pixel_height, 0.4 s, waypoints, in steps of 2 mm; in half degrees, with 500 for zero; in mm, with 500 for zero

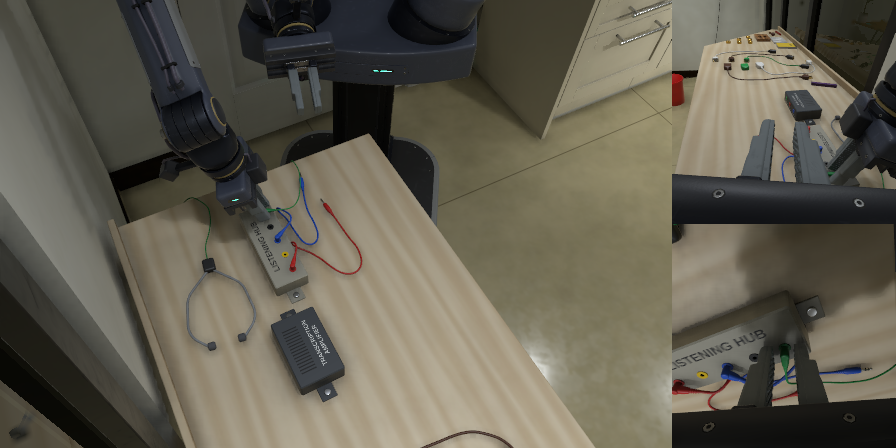R -126 821 605, 31 95 4, -13 0 99, 17. L -45 683 704, 17 21 -96, -99 1 -17, 16. Camera 1667, 0 82 57, 100 0 0

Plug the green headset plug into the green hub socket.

R259203429500500501528 L307104492500500500500
